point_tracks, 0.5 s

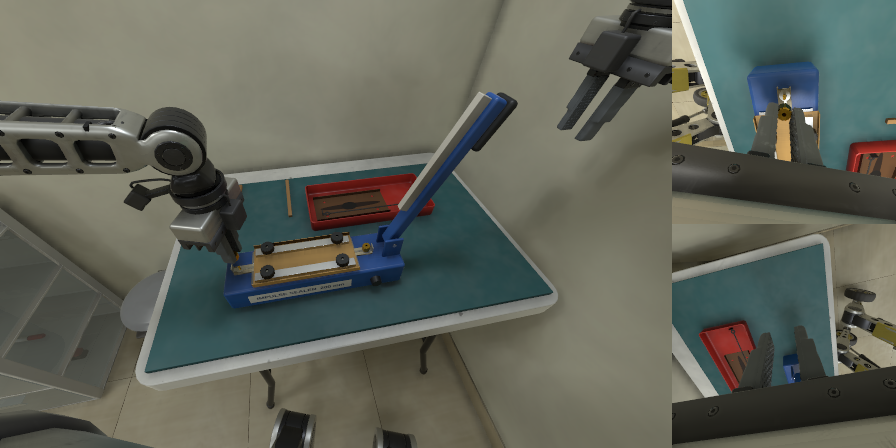R 358 -145 373, 0 68 73, 19 72 -67, 24. L -184 48 444, 0 68 73, 13 -72 68, 14. Base. Head 9 47. Camera 497, 0 -68 -73
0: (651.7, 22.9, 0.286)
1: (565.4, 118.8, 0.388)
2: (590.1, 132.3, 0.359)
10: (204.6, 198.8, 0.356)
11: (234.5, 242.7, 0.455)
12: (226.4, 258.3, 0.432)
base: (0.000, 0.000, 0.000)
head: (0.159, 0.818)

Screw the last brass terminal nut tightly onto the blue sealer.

0: (652.0, 22.7, 0.285)
1: (565.6, 118.7, 0.388)
2: (590.3, 132.3, 0.358)
10: (213.4, 215.7, 0.381)
11: (239.3, 257.2, 0.475)
12: (233.0, 265.7, 0.462)
head: (0.157, 0.816)
